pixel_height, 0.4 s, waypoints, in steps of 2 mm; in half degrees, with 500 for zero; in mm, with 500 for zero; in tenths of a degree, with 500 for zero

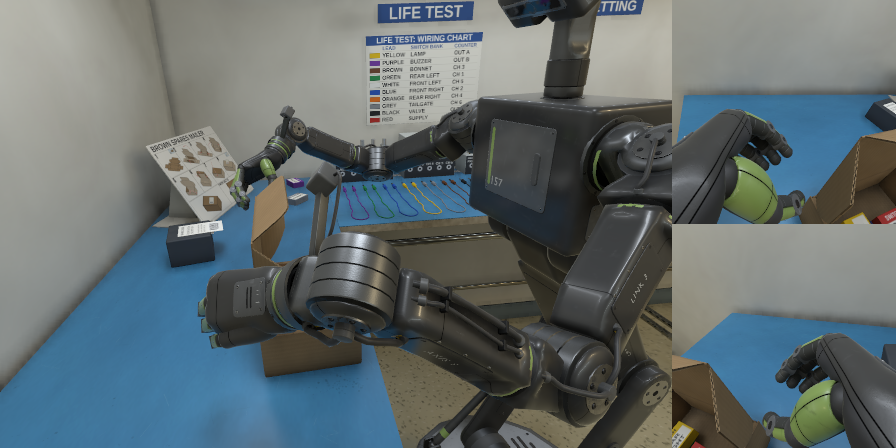R -182 263 815, 18 65 -74, -96 -3 -26, 34, tips 16 24 124, 21 72 125, 5 74 125, -12 74 121, -28 75 109. L -114 267 413, -9 64 76, 100 4 8, 37, tips 14 -21 124, 21 -73 125, 4 -73 125, -13 -73 122, -27 -75 109. Base. Camera 1365, -2 38 93, 100 4 0

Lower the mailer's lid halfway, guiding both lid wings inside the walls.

R257197551500501500503t500497500i500500500m499499500r500499500l500500500 L254299550500500500499t500500500i500501499m500500500r500500500l500500500 B500500500
